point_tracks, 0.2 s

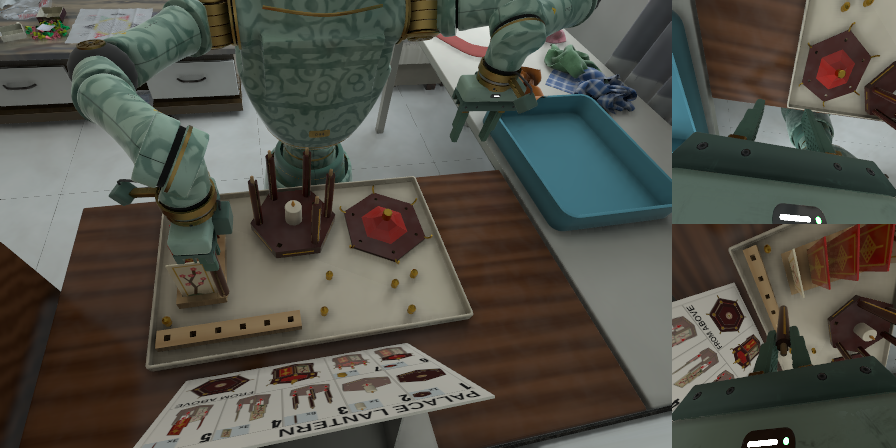R -192 51 563, -6 60 80, -11 -80 59, 17. L 273 -183 746, -6 59 80, -99 5 -12, 52. Base. Camera 721, 7 -59 -80
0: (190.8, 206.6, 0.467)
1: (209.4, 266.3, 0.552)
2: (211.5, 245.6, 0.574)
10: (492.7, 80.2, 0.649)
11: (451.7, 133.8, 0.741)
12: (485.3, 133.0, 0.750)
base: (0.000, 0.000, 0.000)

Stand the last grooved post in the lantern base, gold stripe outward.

0: (218.7, 188.7, 0.488)
1: (236.3, 242.8, 0.580)
2: (231.4, 233.5, 0.590)
10: (492.8, 80.1, 0.649)
11: (451.7, 133.7, 0.741)
12: (485.3, 132.9, 0.750)
